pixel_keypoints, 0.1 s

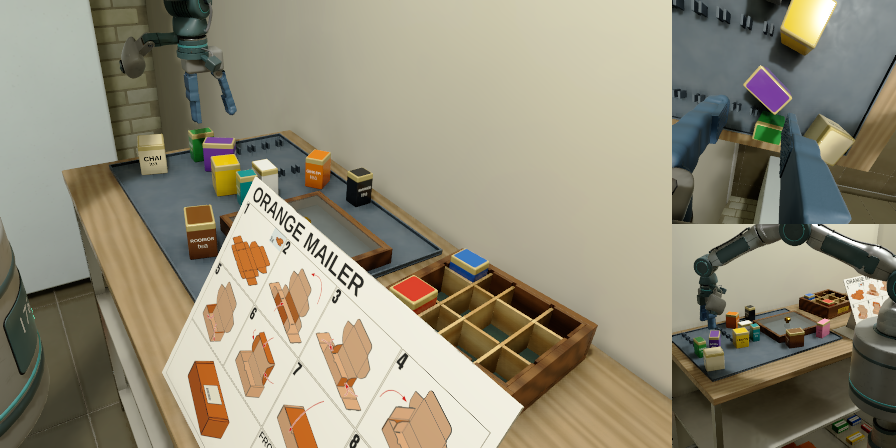R -310 -245 1229, -3 87 50, -86 23 -45, 65. Base. Camera 565, 4 -86 -51

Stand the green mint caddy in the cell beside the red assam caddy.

R348257521372331520335339520 B500500500
